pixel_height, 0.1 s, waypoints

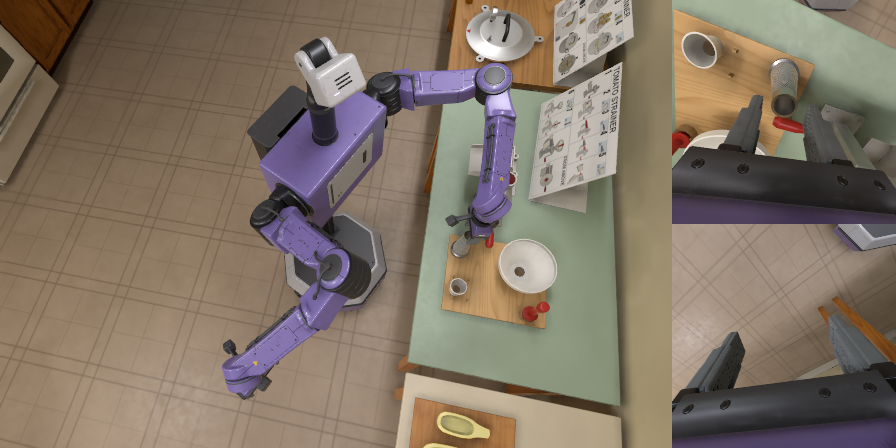R -263 1210 49, 0 100 0, 61 0 79, 94. L 344 1203 452, -1 100 0, 3 0 100, 46. Base. Camera 1378, -5 93 38, 100 5 0

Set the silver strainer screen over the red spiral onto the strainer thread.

R261375168 L468236141500501499500 B500500500
